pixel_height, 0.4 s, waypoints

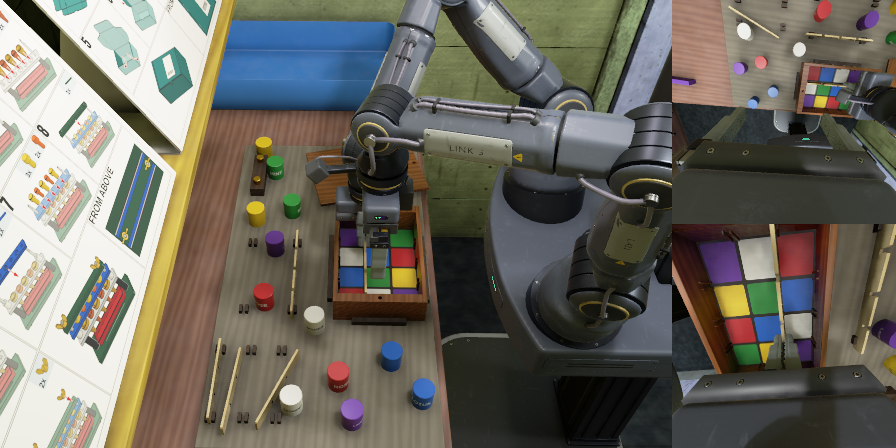R 55 974 866, 0 100 0, -100 0 2, 3. L 60 747 662, 0 100 0, 2 0 100, 110. Base. Camera 1050, 0 73 68, 100 0 0

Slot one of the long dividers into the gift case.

R364239071500500500497 L376238303500500500500 B500500500
